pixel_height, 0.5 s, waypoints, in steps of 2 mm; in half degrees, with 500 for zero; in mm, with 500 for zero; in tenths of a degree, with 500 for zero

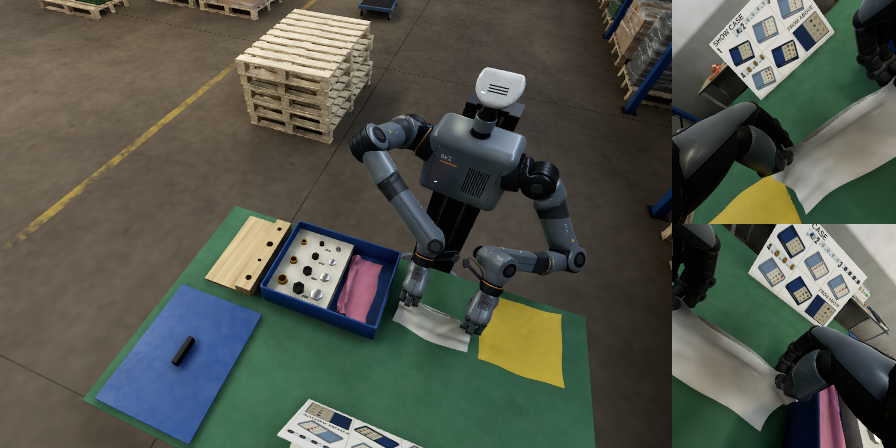R 284 1044 585, 0 100 0, -45 0 -89, 0, tips 17 41 121, 24 57 123, 6 58 124, -13 55 121. L 438 1045 503, -1 100 -1, 44 1 90, 0, tips 17 -40 122, 24 -57 124, 6 -56 124, -13 -52 121. Base. Camera 1985, 2 76 65, 100 -3 0

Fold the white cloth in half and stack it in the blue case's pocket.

R414294484500501500499t500502499i500499500m500500500r500501500 L468319484500501499501t500496499i500503499m500501500r500500500
